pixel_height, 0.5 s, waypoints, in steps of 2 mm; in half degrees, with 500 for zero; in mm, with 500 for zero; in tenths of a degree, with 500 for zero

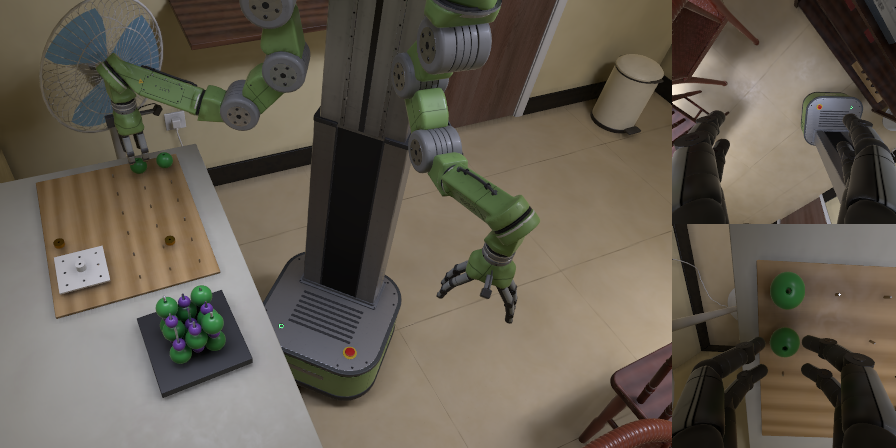R -459 1093 1216, 0 100 0, 47 0 -88, 40, tips 18 -28 147, 18 28 147, -18 28 147, -18 -28 147. L 385 1005 720, 0 100 0, -93 0 37, 126, tips 18 74 147, 18 -74 147, -18 -74 147, -18 74 147. Base. Camera 1993, 6 74 67, 100 -8 0

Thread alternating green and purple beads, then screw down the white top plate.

R137161432500500500499i500500500m500500500r500500500 L476298494 B500500500
